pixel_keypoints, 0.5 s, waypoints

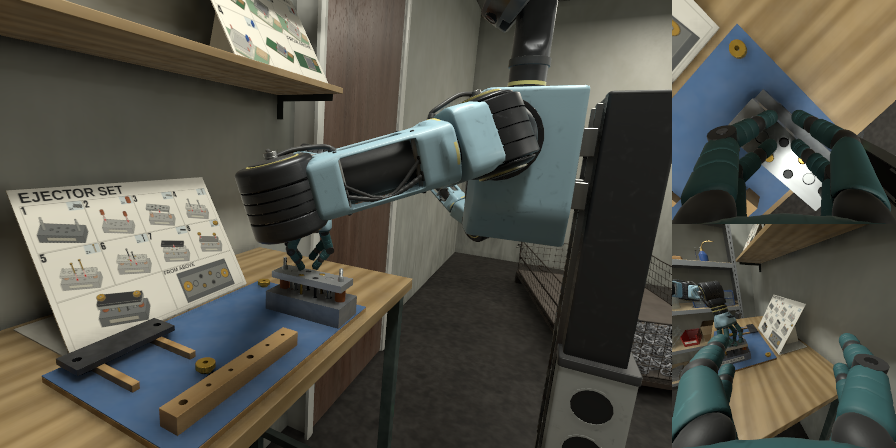R 106 -170 1175, -83 15 -54, -56 -22 80, 112, tips 19 -66 131, 19 66 131, -19 66 131, -19 -66 131. L -63 77 842, -11 89 45, 96 -2 27, 13, tips 19 15 131, 19 -14 131, -19 -16 131, -19 16 131. Base. Camera 1226, 4 -98 -20

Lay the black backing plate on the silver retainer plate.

R562412500548419500520413500 L476470500480544501462546495t500502500i500497500m500498500r500502500 B500500500
